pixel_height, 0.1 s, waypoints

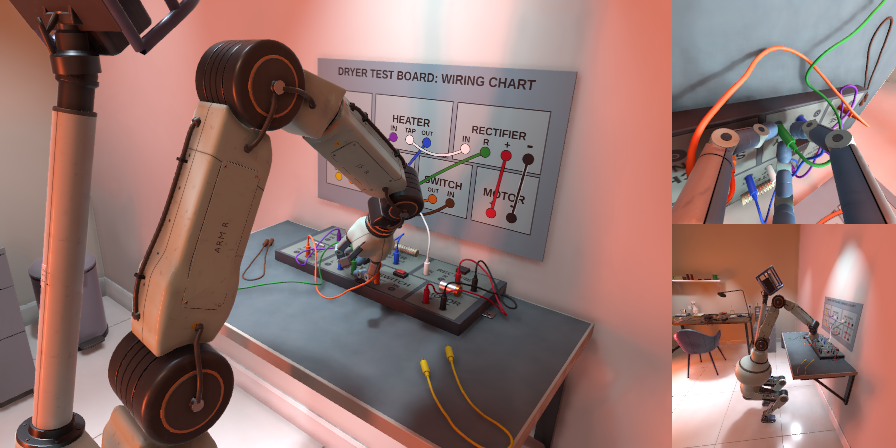R 46 456 931, -26 81 53, -35 -59 73, 17, tips 0 -17 146, 14 8 146, -14 8 146. Base. Camera 505, 0 36 93, 100 -1 0

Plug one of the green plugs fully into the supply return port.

R354261057468500484506t500498501i502501501m498502500 B500500500
